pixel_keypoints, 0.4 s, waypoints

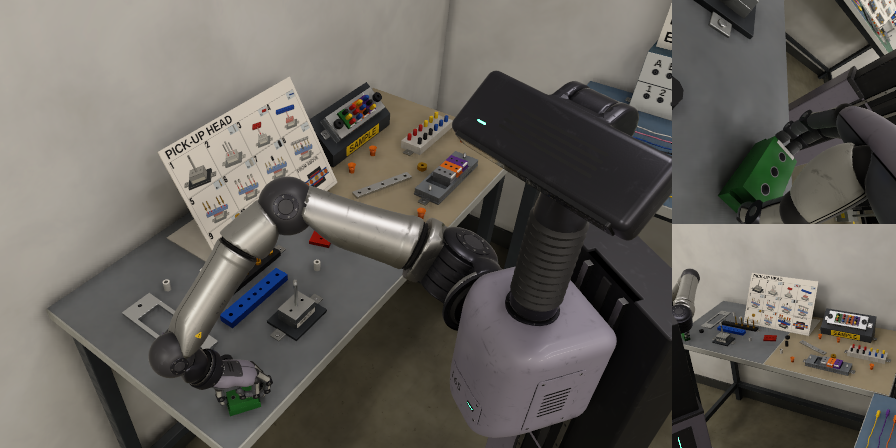R -168 307 1104, 1 76 65, 94 -23 26, 56, tips 13 5 105, 20 74 105, 5 73 105, -8 34 56. Base. Camera 1833, 0 -76 -65

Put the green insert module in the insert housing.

R399691500391759502421746497t500501500i500492500m501497500r500500499 B500500500
